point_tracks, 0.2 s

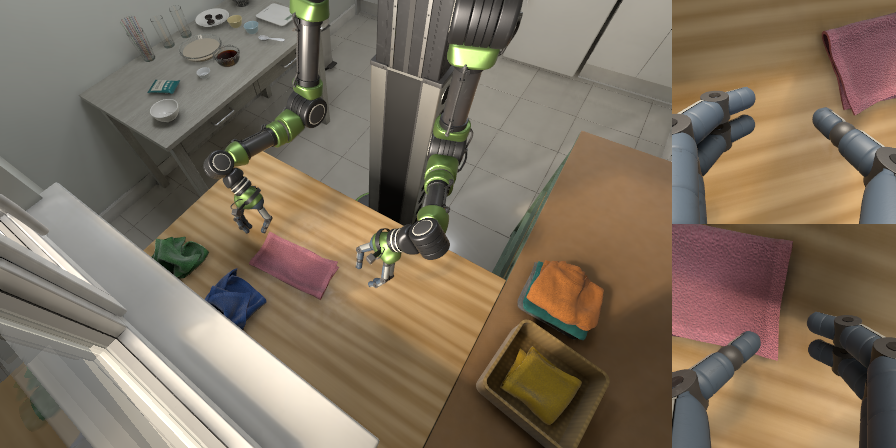R -260 13 1126, 4 78 63, -97 -11 20, 35, tips 0 -27 146, 12 26 147, -12 26 146. L 88 136 971, -37 67 64, -64 -68 35, 44, tips 0 31 146, 12 -30 147, -12 -30 147. Base. Camera 1833, -7 -53 -85
0: (247.4, 196.2, 1.050)
1: (262.6, 227.9, 1.120)
2: (246.6, 225.9, 1.131)
3: (0.000, -0.027, 0.146)
4: (0.012, 0.026, 0.147)
5: (-0.012, 0.026, 0.146)
10: (386.3, 244.5, 0.894)
11: (358.9, 263.5, 0.982)
12: (374.1, 280.2, 0.960)
13: (0.000, 0.031, 0.146)
14: (0.012, -0.030, 0.147)
15: (-0.012, -0.030, 0.147)
base: (0.000, 0.000, 0.000)

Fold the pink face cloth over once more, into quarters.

0: (247.1, 201.6, 1.046)
1: (263.2, 231.5, 1.121)
2: (247.8, 228.8, 1.134)
4: (0.012, 0.025, 0.146)
10: (390.7, 248.7, 0.875)
11: (362.8, 267.3, 0.965)
12: (380.0, 283.3, 0.947)
